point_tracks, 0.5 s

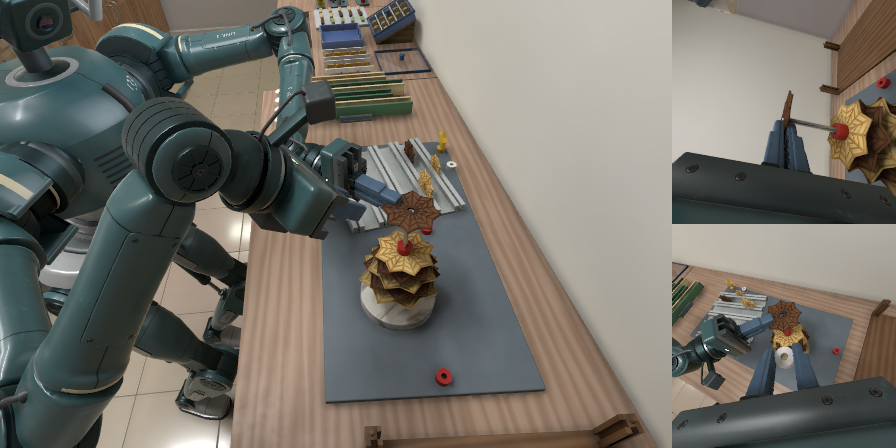R 11 -24 433, 60 14 79, 61 56 -56, 23. L 84 -34 558, 78 44 -44, 3 68 73, 4. Base. Camera 635, -4 -68 -73
0: (268.3, 178.1, 0.338)
1: (333.3, 192.9, 0.445)
2: (356.2, 212.4, 0.421)
10: (329.2, 170.3, 0.611)
11: (390.6, 205.8, 0.567)
12: (391.8, 194.4, 0.550)
base: (0.000, 0.000, 0.000)

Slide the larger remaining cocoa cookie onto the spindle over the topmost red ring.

0: (268.5, 178.1, 0.338)
1: (334.1, 193.5, 0.444)
2: (355.5, 211.8, 0.421)
10: (329.6, 177.6, 0.623)
11: (389.8, 213.5, 0.579)
12: (391.0, 201.3, 0.560)
